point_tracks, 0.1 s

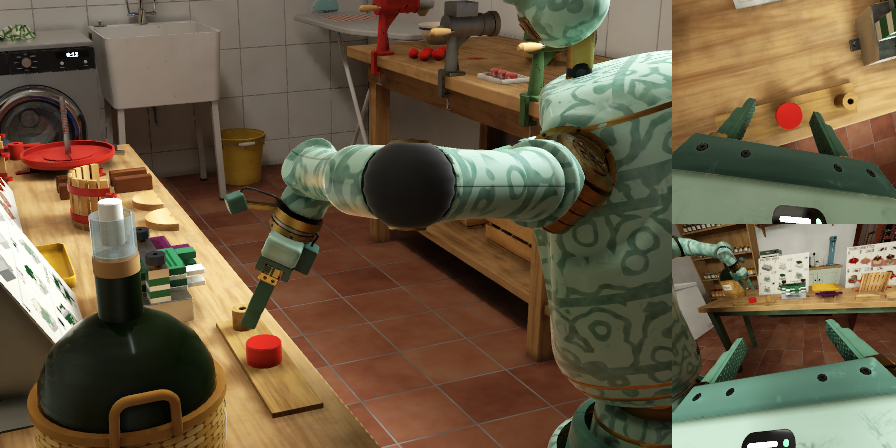R 338 -110 1776, -84 25 -48, -55 -38 75, 110. L -110 113 1252, -41 86 32, 9 -31 95, 76. Base. Camera 603, -2 -95 -32
0: (552.3, 153.6, 1.834)
1: (531.5, 178.0, 1.728)
2: (485.7, 155.9, 1.825)
10: (289.6, 230.4, 1.213)
11: (261.3, 291.3, 1.297)
12: (249.3, 319.0, 1.206)
base: (0.000, 0.000, 0.000)

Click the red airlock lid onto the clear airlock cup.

0: (552.4, 153.5, 1.834)
1: (531.5, 177.9, 1.728)
2: (485.8, 155.8, 1.825)
10: (295.7, 242.5, 1.231)
11: (268.6, 301.1, 1.317)
12: (256.1, 329.8, 1.226)
